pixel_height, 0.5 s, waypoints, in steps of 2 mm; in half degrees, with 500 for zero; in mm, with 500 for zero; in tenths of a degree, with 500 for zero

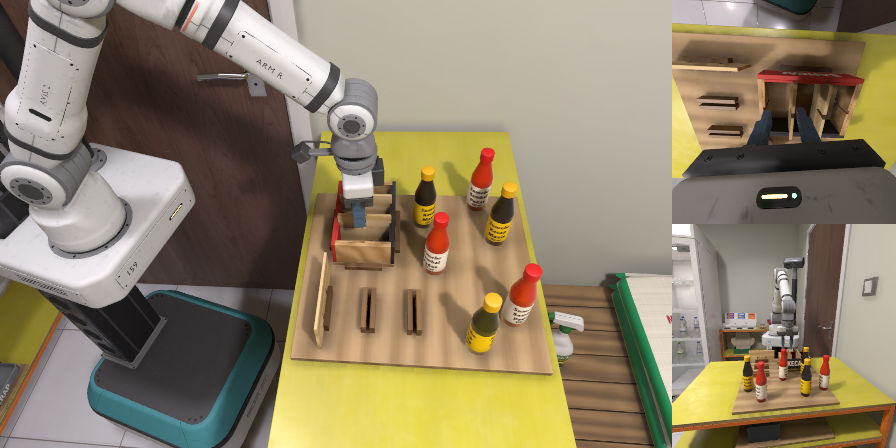R -6 637 556, 0 100 0, -4 0 100, 36. Base. Camera 1600, -6 77 64, 100 7 0

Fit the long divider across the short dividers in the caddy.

R340232492500430501500 B500500500
